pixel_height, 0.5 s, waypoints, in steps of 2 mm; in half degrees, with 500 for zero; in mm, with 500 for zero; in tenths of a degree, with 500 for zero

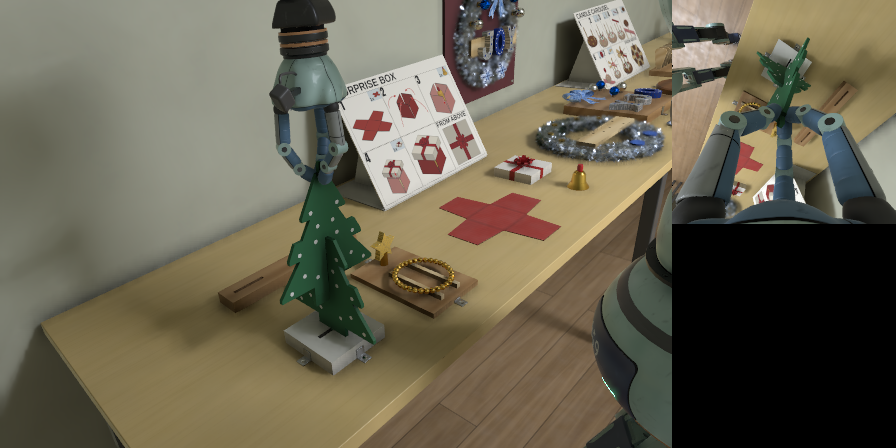R -49 251 644, -1 100 -7, -70 4 72, 2, tips 0 -11 147, 6 5 145, -7 5 144. Base. Camera 1309, -5 46 89, 100 10 0

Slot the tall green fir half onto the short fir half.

R317210502503500497503t500523486i496485494m506485492 B500500500
